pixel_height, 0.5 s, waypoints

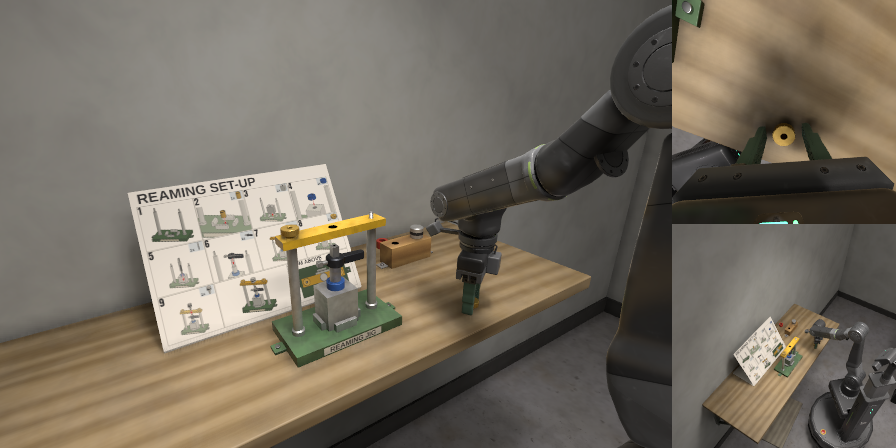R 262 422 651, 0 100 0, 51 0 86, 50. Base. Camera 435, -1 35 94, 100 4 0

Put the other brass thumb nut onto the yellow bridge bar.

R470300013500500500450 B500500500
